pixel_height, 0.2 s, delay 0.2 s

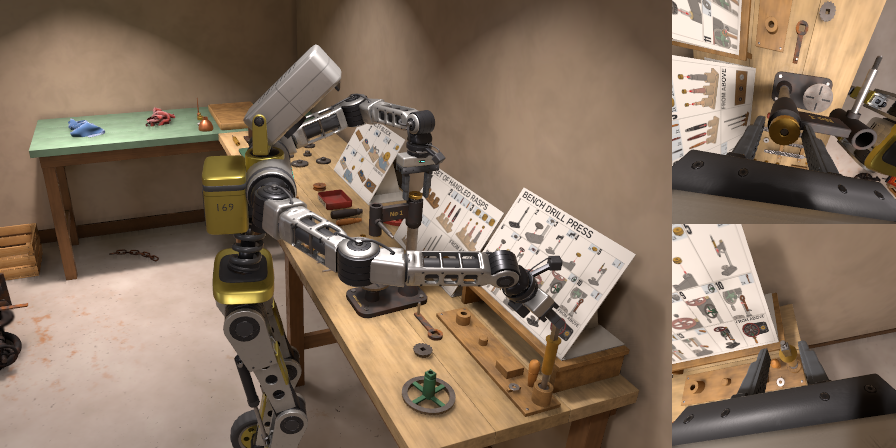R 480 749 1088, 67 71 24, 35 -1 -94, 40. L 234 664 1563, 0 100 0, -95 0 -31, 52. Base. Camera 1005, 1 44 90, 100 -1 0

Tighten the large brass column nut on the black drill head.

R550315256 L415193341500394501500 B500500500
